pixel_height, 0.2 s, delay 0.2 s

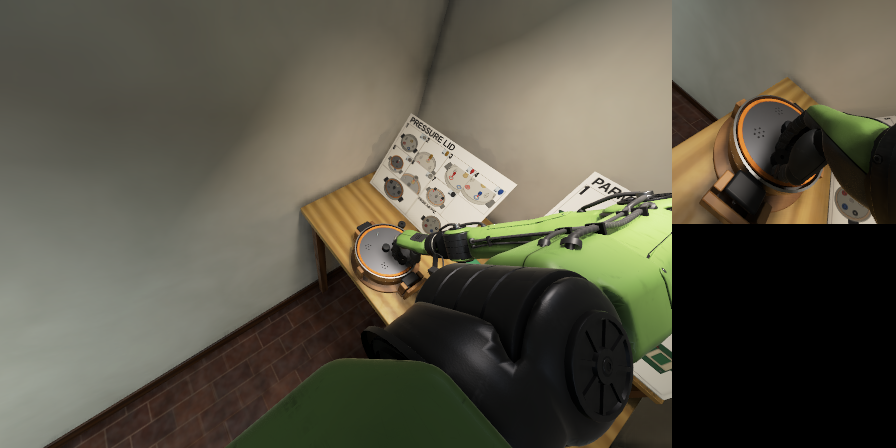R 203 703 374, 0 100 0, -68 0 73, 20, tips 15 26 124, 24 62 126, 6 61 126, -10 41 66. Base. Head -37 54. Camera 784, 0 81 58, 100 0 0

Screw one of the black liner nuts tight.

R402258081499512500483t501518495i499491497m499492496r500500495 B500500500
